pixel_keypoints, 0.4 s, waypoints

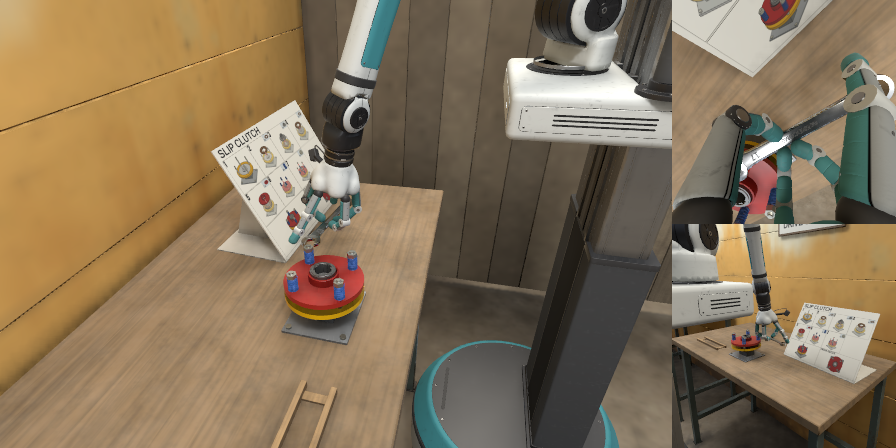R -17 -1 930, -14 83 54, 90 33 -27, 15, tips 0 -16 133, 95 -31 142, 10 13 133, -9 12 133, -98 -32 141. Base. Camera 591, -4 -86 -51

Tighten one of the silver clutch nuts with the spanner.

R503426493492497494500502497t500505496i500500500m500498499r500497498l495498496 B500500500
